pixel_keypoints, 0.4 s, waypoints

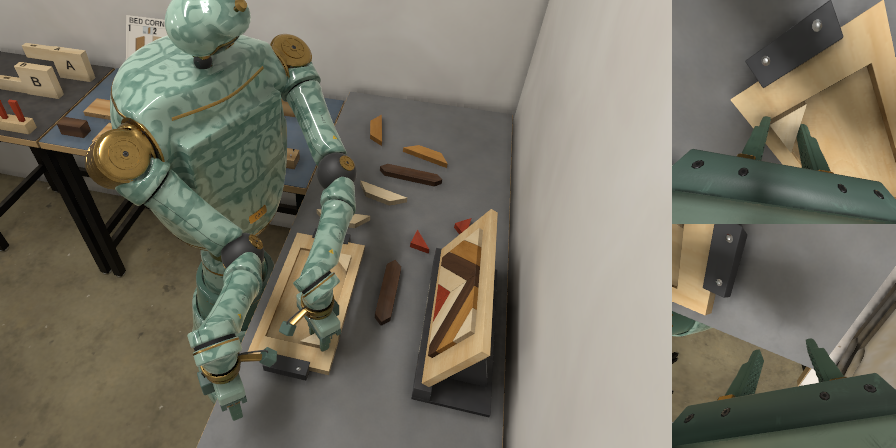R -205 341 1013, -2 69 72, 42 66 -62, 60. L -38 258 1175, 0 69 73, -52 -62 59, 38. Base. Camera 1063, 0 -69 -72

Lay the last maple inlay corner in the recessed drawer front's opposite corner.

R387713500 L482625500476653502491686497 B500500500
